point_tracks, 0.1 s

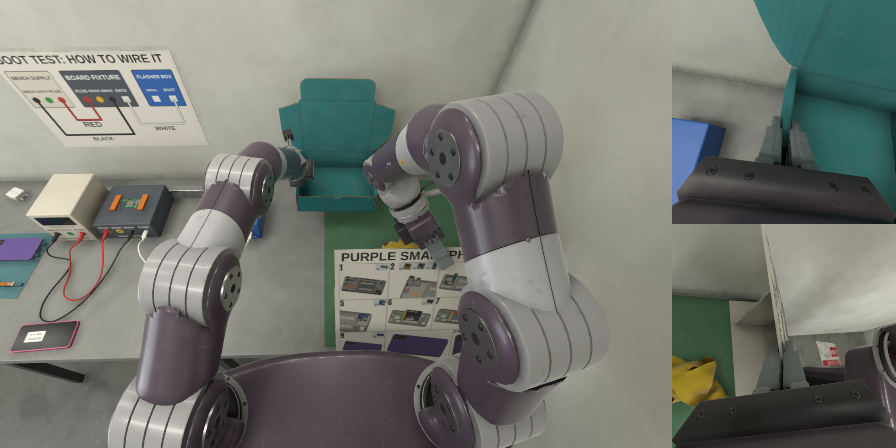R 212 71 630, 56 75 35, 2 40 -91, 7. L -109 -153 963, -1 -5 100, 100 -1 1, 13. Base. Head -3 54. Camera 842, 0 -58 -81
0: (413.3, 212.6, 0.589)
1: (439.8, 255.4, 0.643)
2: (444.3, 262.4, 0.618)
10: (294.1, 167.8, 0.843)
11: (304.4, 172.6, 0.963)
12: (293.5, 172.7, 0.962)
base: (0.000, 0.000, 0.000)
head: (-0.050, 0.949)

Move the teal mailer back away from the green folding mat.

0: (412.6, 211.8, 0.589)
1: (440.3, 255.7, 0.638)
2: (443.6, 260.7, 0.620)
10: (274.8, 166.0, 0.822)
11: (285.3, 171.5, 0.942)
12: (278.5, 171.6, 0.941)
head: (-0.048, 0.949)
